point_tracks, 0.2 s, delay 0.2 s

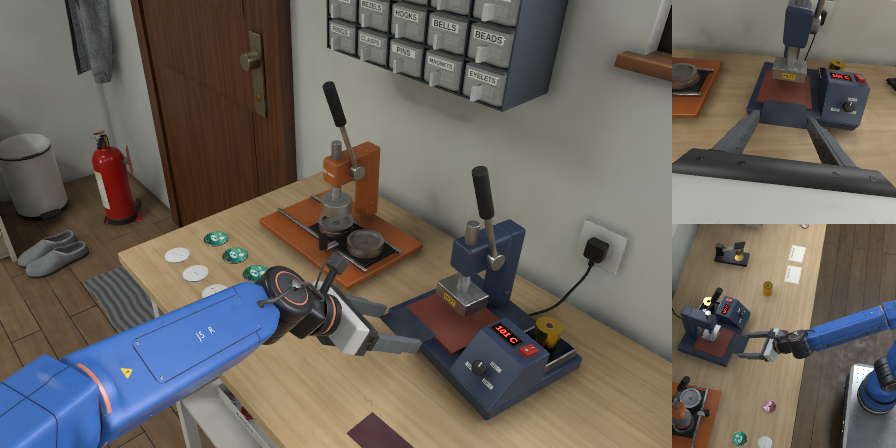R 103 180 977, 70 24 67, 52 48 -71, 89. Camera 779, 0 -83 -56
0: (346.8, 317.9, 0.896)
1: (376.1, 308.1, 1.015)
2: (413.3, 346.6, 0.938)

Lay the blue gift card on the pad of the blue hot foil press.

0: (353.4, 313.8, 0.902)
1: (383.3, 304.9, 1.020)
2: (419.0, 342.0, 0.944)
